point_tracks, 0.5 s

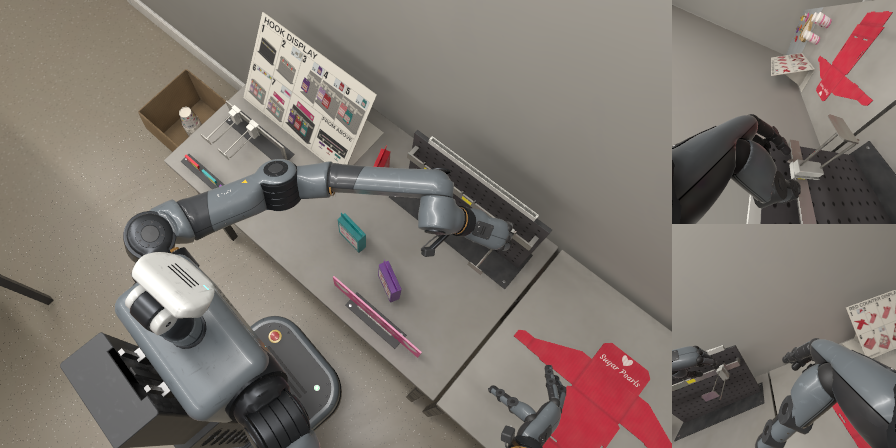R 376 321 1168, -19 -49 85, 96 -26 7, 96, tips 17 -13 122, 29 106 123, 6 107 125, -18 107 121. L 370 21 1346, 40 -10 91, -85 -40 34, 22, tips 17 -20 124, 26 -73 125, 6 -44 75, -13 -40 66. Base. Camera 1584, -5 -34 -94
0: (552.0, 429.0, 1.066)
1: (494.4, 390.1, 1.164)
2: (548.6, 374.0, 1.172)
3: (0.017, -0.013, 0.122)
4: (0.029, 0.106, 0.123)
5: (0.006, 0.107, 0.125)
6: (-0.018, 0.107, 0.121)
10: (485.6, 238.4, 1.237)
11: (485.7, 228.4, 1.353)
12: (502.9, 235.7, 1.339)
13: (0.017, -0.020, 0.124)
14: (0.026, -0.073, 0.125)
15: (0.006, -0.044, 0.075)
16: (-0.013, -0.040, 0.066)
base: (0.000, 0.000, 0.000)

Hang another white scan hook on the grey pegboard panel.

0: (551.8, 428.2, 1.066)
1: (494.3, 389.4, 1.164)
2: (548.5, 373.4, 1.172)
10: (443.1, 197.2, 1.264)
11: (444.0, 195.8, 1.383)
12: (459.9, 203.7, 1.369)
13: (0.017, -0.019, 0.124)
